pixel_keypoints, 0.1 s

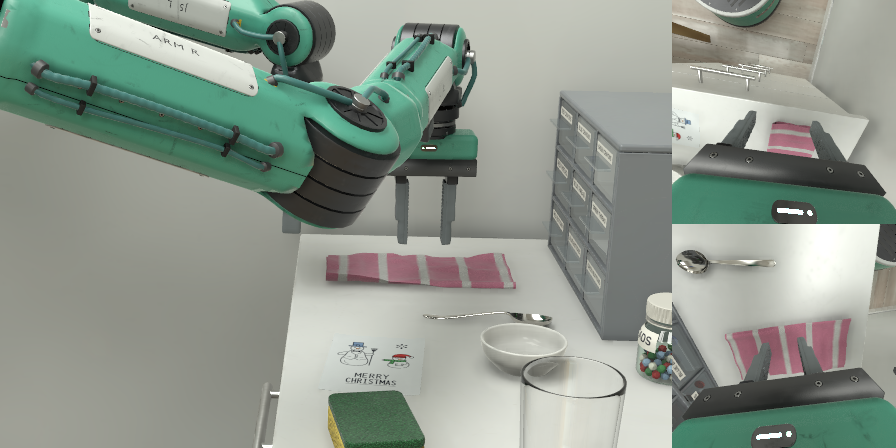R 104 10 1319, -1 96 27, -100 -1 -1, 40. L -50 -14 1318, -3 96 28, 1 -28 96, 80. Camera 440, 2 -96 -28

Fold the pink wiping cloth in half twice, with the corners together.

R588405508609554507559552508 L459331500
